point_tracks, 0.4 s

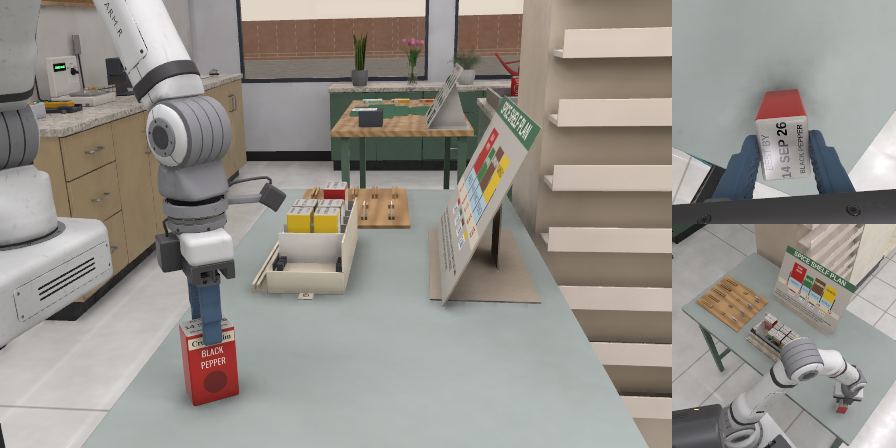R -150 117 737, 2 96 29, 43 26 -86, 40. Base. Camera 418, -2 -95 -30
0: (196.7, 224.7, 0.702)
1: (199.0, 313.9, 0.763)
2: (212.4, 334.2, 0.712)
base: (0.000, 0.000, 0.000)

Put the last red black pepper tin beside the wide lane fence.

0: (195.8, 213.0, 0.700)
1: (199.4, 305.1, 0.756)
2: (210.4, 321.2, 0.714)
